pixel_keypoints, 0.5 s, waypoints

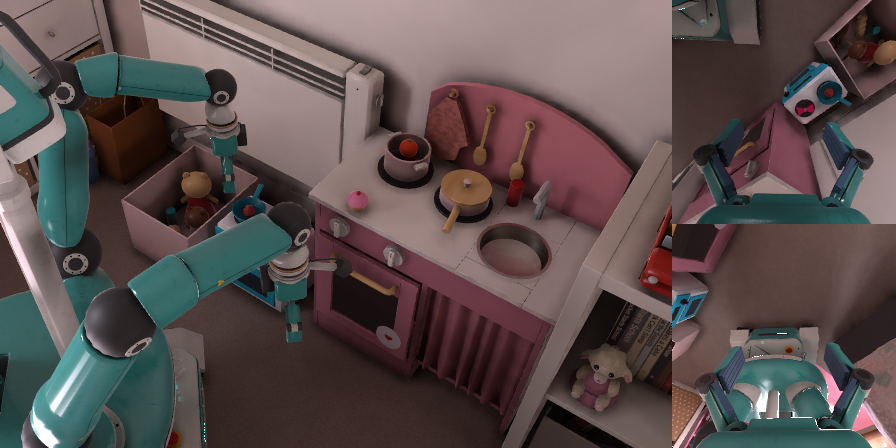R -82 161 1273, -3 69 73, 18 72 -67, 96. L -237 -108 1571, -3 69 73, -18 -72 67, 96. Camera 1625, 3 -69 -73

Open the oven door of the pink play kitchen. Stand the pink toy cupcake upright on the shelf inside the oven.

R450583523458598522462673534 L399382482400408485408466496
